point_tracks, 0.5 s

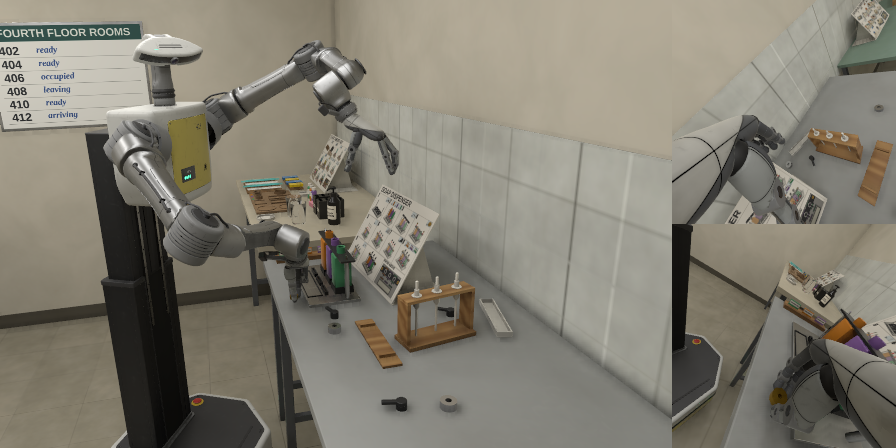R -123 210 1588, 3 95 30, 2 -30 95, 17, tips 15 30 134, 27 65 136, 7 62 135, -11 44 63. L 89 -148 1423, 2 95 30, -97 -5 24, 104, tips 9 10 133, 25 -112 135, 6 -113 135, -11 -113 131. Base. Camera 1550, -3 -95 -30
0: (291.8, 255.7, 1.552)
1: (293.3, 295.9, 1.570)
2: (294.5, 290.7, 1.605)
3: (0.015, 0.030, 0.134)
4: (0.027, 0.065, 0.136)
5: (0.007, 0.062, 0.135)
6: (-0.011, 0.044, 0.063)
10: (368.1, 122.4, 1.387)
11: (345.9, 167.1, 1.438)
12: (391.3, 168.3, 1.408)
13: (0.009, 0.010, 0.133)
14: (0.025, -0.112, 0.135)
15: (0.006, -0.113, 0.135)
16: (-0.011, -0.113, 0.131)
base: (0.000, 0.000, 0.000)

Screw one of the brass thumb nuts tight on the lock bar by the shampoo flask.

0: (297.9, 214.0, 1.560)
1: (299.2, 253.6, 1.585)
2: (299.6, 251.1, 1.606)
3: (0.016, 0.048, 0.130)
4: (0.024, 0.053, 0.132)
5: (0.007, 0.057, 0.132)
6: (-0.011, 0.047, 0.060)
10: (368.1, 122.3, 1.388)
11: (345.8, 167.0, 1.438)
12: (391.3, 168.2, 1.408)
